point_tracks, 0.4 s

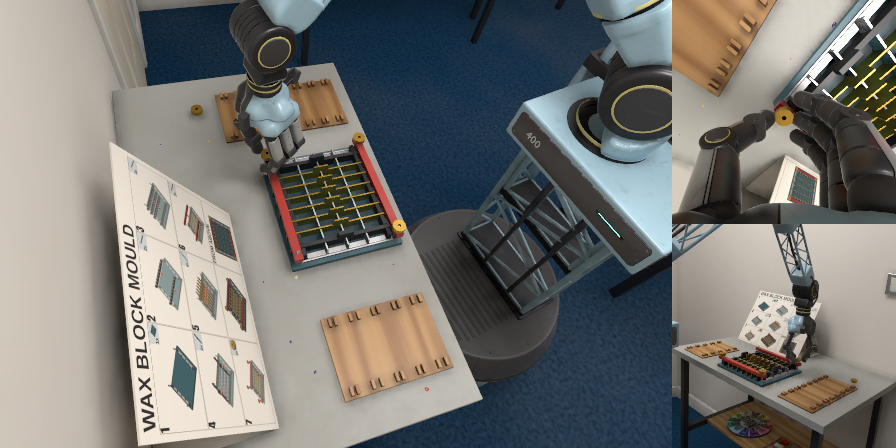R -143 -149 930, -11 50 86, 81 55 -21, 23, tips 0 -24 176, 30 20 178, 0 22 178, -30 20 178. Camera 1610, 11 -50 -86
0: (264.3, 108.5, 0.827)
1: (257.3, 145.0, 0.934)
2: (273.6, 155.8, 0.925)
3: (0.000, -0.024, 0.176)
4: (0.030, 0.020, 0.178)
5: (0.000, 0.022, 0.178)
6: (-0.030, 0.020, 0.178)

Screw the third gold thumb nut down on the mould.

0: (264.4, 108.5, 0.827)
1: (263.0, 145.8, 0.935)
2: (268.3, 155.0, 0.925)
3: (0.000, -0.013, 0.172)
4: (0.030, 0.016, 0.176)
5: (0.000, 0.016, 0.176)
6: (-0.030, 0.015, 0.176)
